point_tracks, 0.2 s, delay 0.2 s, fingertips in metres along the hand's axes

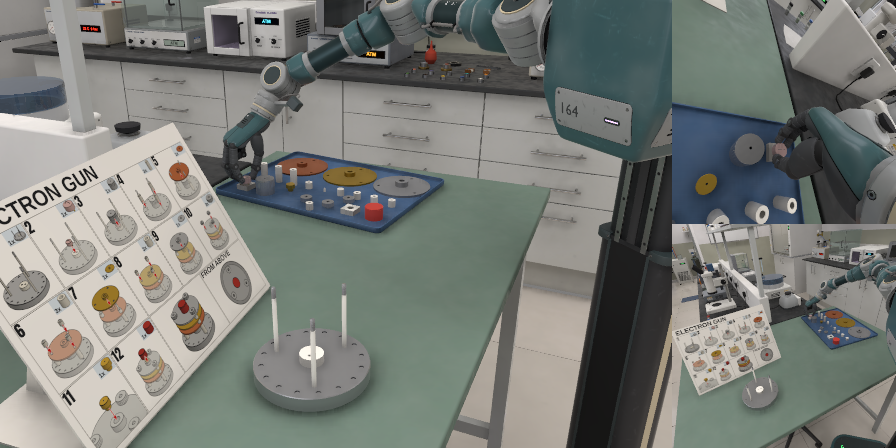R -203 -110 1439, 1 91 41, -85 22 -47, 15, tips 16 31 124, 24 61 125, 7 62 126, -10 40 59, -21 40 53. Base. Camera 523, -1 -91 -41
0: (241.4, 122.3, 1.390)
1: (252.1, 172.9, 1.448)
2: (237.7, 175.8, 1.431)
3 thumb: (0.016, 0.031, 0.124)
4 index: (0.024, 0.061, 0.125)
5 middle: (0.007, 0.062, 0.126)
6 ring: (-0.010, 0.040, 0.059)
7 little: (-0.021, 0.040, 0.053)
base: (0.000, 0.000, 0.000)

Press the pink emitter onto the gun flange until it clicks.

0: (239.4, 90.9, 1.356)
1: (247.3, 144.5, 1.411)
2: (238.8, 146.0, 1.401)
3 thumb: (0.017, 0.047, 0.119)
4 index: (0.023, 0.055, 0.123)
5 middle: (0.006, 0.054, 0.122)
6 ring: (-0.010, 0.041, 0.057)
7 little: (-0.021, 0.041, 0.051)
